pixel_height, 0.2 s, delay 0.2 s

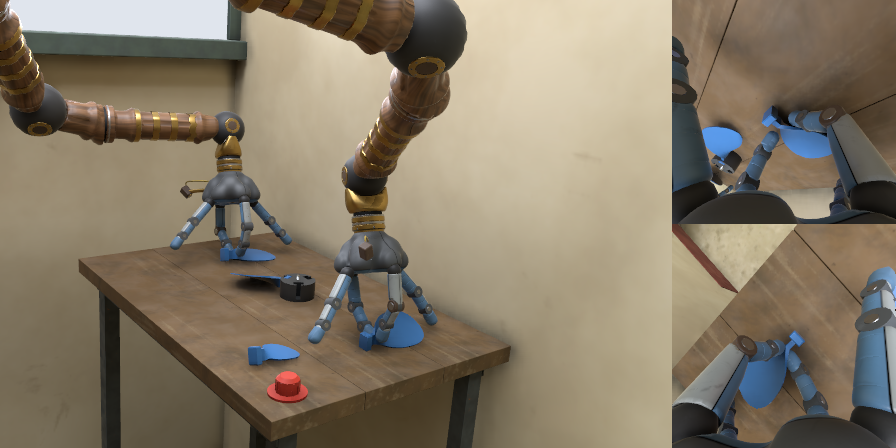R 109 526 1203, 14 93 -33, -60 34 73, 3, tips 0 -12 177, 136 0 166, 1 10 176, -138 0 163. L -198 524 1622, 14 94 -32, -58 34 75, 28, tips 0 23 178, 146 0 157, 0 -24 178, -146 0 158. Base. Camera 550, 2 27 96, 100 -7 0

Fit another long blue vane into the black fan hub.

R377314058501501500497t500510494i495500503m499488493r512500508 L234249024500500500503t500503502i500500500m500500500r500500500 B500500500
